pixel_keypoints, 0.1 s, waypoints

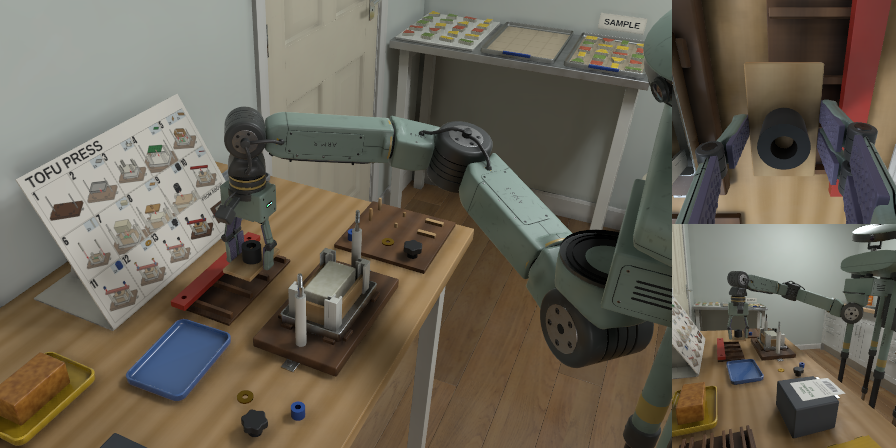R -155 56 1244, -2 84 54, -89 -26 37, 58. Base. Camera 802, 1 -84 -54

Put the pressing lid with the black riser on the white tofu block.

R438439464457535467425520464 B500500500
